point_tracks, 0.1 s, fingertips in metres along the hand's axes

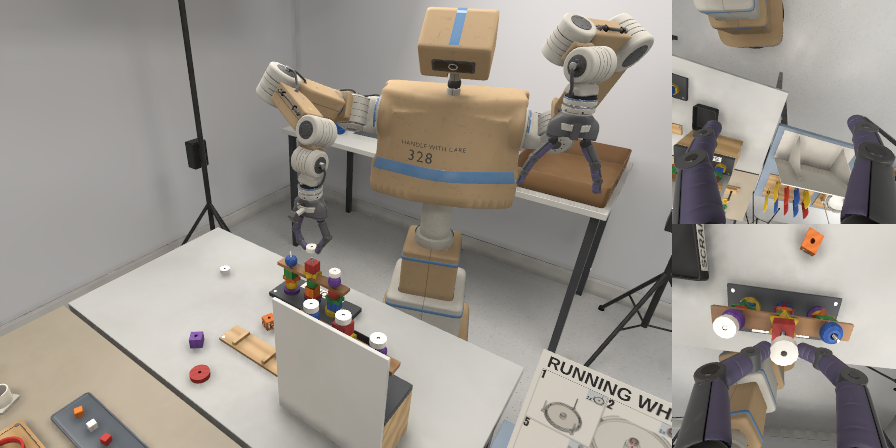R -63 59 1192, -1 87 49, -85 -27 46, 22, tips 0 -20 145, 0 19 146. L 465 -86 962, -2 88 47, 96 15 -23, 126, tips 0 75 146, 0 -74 147. Base. Camera 1630, 1 -87 -49
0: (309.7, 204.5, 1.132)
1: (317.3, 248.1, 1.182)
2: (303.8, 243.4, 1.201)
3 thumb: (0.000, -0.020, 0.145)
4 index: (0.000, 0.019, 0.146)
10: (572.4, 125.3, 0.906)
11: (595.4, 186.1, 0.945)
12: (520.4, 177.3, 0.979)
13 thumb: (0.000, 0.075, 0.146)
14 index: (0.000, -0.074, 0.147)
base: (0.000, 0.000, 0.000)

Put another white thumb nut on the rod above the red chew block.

0: (309.2, 205.6, 1.134)
1: (314.4, 248.2, 1.187)
2: (305.7, 245.2, 1.199)
3 thumb: (0.000, -0.008, 0.141)
4 index: (0.000, 0.001, 0.139)
10: (572.5, 125.3, 0.905)
11: (595.6, 186.2, 0.945)
12: (520.5, 177.4, 0.979)
